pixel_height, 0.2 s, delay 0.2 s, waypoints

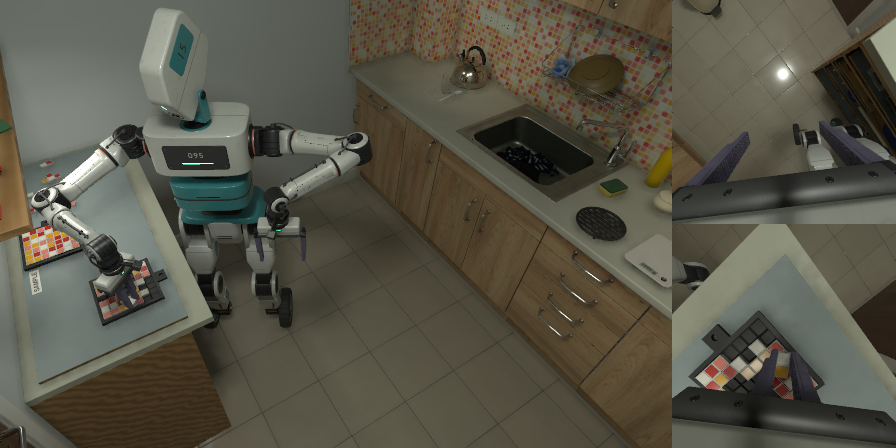R -648 1203 825, 0 100 0, -30 0 -95, 23. L -170 1150 967, 0 100 0, -100 0 -2, 128. Base. Camera 1256, 1 72 70, 100 -1 0

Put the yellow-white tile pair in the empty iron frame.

R130298062500500500492 L282256106 B500500500
